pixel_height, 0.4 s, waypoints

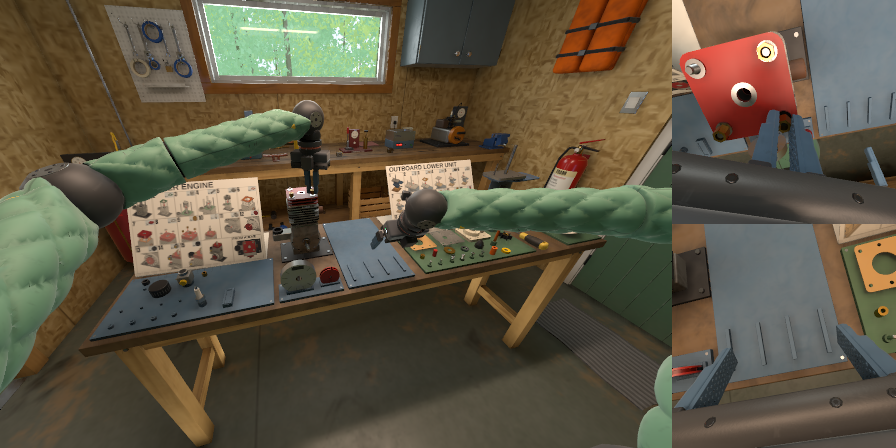R 168 392 561, -14 82 56, 97 0 25, 106. L -76 267 680, 0 100 0, 98 0 -19, 12. Base. Camera 517, 0 50 86, 100 0 0

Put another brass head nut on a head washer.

L311189249500499500512 B500500500
